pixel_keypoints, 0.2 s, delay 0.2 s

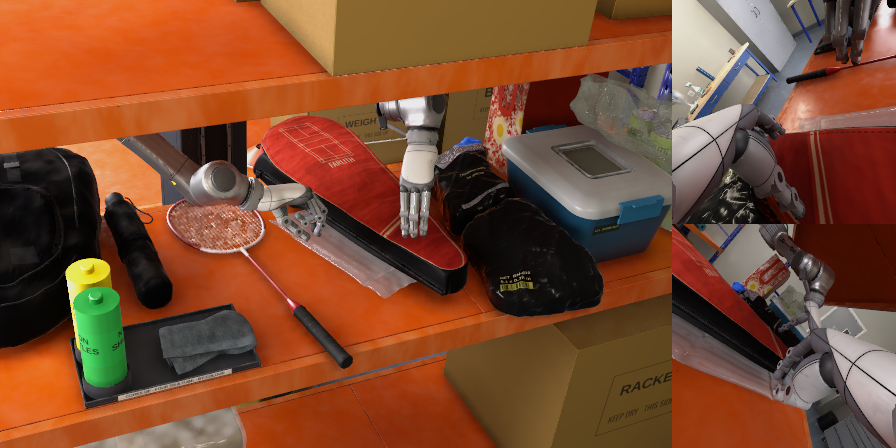R -53 15 1700, 43 76 48, 83 -54 12, 6, tips 17 39 134, 26 62 136, 7 62 135, -11 44 72. L 158 -18 1752, 6 83 56, 16 -56 81, 100, tips 9 7 134, 25 -109 135, 7 -110 135, -11 -110 131. Base. Camera 1064, 5 -83 -55

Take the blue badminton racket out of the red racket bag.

R446440500467516500480503500t500500500i500500500m500500500r500499500 L587403513576455514588502511t500500500i500500500r500500500 B500500500
